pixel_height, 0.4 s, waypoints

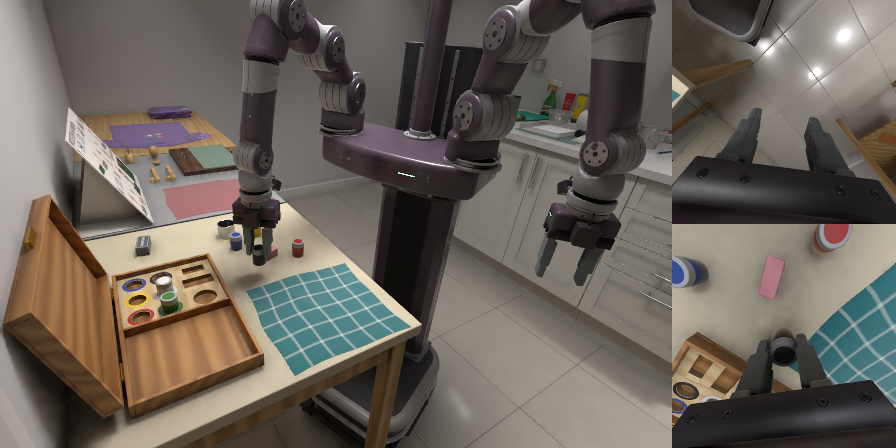R -155 461 725, 0 100 0, 99 -1 -14, 31. L 428 363 543, 0 100 1, 94 0 -34, 54. Base. Camera 532, 3 47 88, 100 -6 0

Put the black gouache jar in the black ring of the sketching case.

R184246094500469501495 L559271169500500500500
